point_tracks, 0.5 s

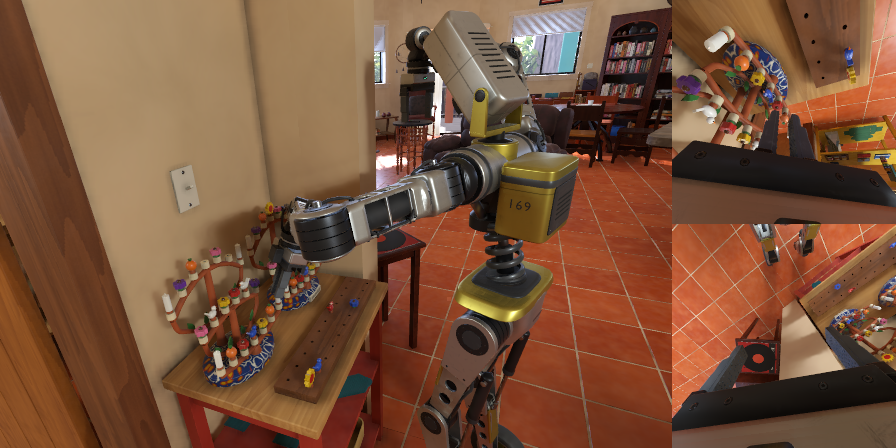R 247 -329 1099, 6 92 38, -72 30 -62, 110. L -145 165 894, -31 94 16, 51 30 -81, 15. Base. Camera 1456, -6 -92 -38
0: (417.2, 72.3, 1.054)
1: (428.0, 112.6, 1.140)
2: (403.1, 117.4, 1.059)
10: (290.6, 244.9, 0.875)
11: (279.1, 293.1, 0.880)
12: (273.7, 286.7, 0.908)
base: (0.000, 0.000, 0.000)

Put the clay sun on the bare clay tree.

10: (306.3, 283.7, 0.838)
11: (304.9, 336.8, 0.831)
12: (292.4, 332.6, 0.847)
